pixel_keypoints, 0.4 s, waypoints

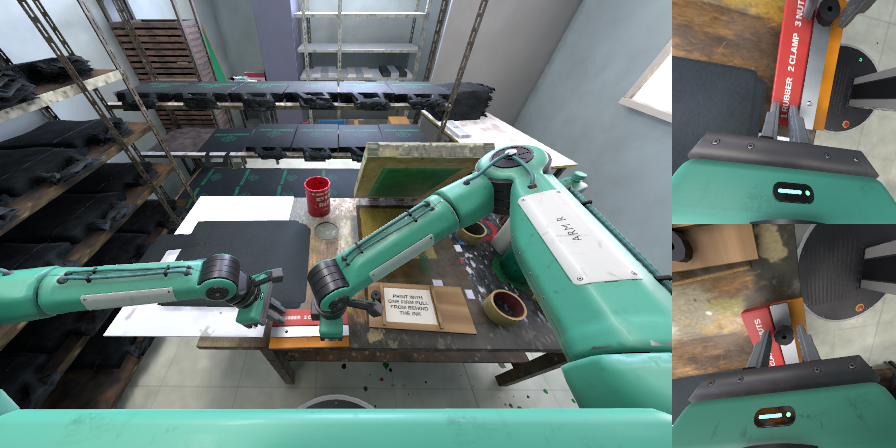R -8 259 563, 1 71 71, -1 71 -71, 38. L -147 240 590, 42 64 65, 1 71 -70, 14. Base. Head 0 45. Camera 623, 0 -71 -71

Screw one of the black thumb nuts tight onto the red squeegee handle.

R495620502496646478495658525 L415608512443647511446627511 B499500500 E496499
